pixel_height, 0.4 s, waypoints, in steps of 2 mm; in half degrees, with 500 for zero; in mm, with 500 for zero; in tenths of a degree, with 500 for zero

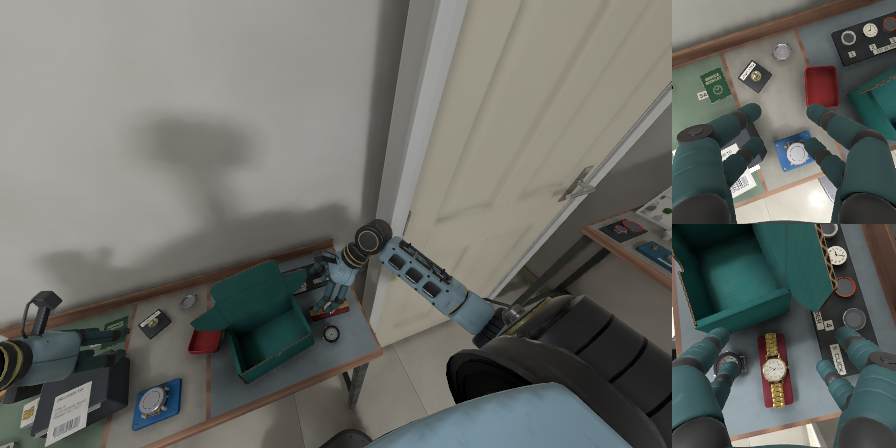R -38 572 342, -55 83 -8, -16 0 99, 95, tips 19 -57 132, 19 54 132, -19 41 134, -19 -54 132. L -424 468 166, -1 87 50, 100 0 1, 39, tips 19 28 131, 19 -28 131, -19 -28 131, -19 28 131. Base. Camera 1519, 0 70 72, 100 0 0

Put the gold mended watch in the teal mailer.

R330300471497568496517t500488498i500514497m500527496r500485497 L103343526500500500501t500500500i500500500m500500500r500500500 B500500500
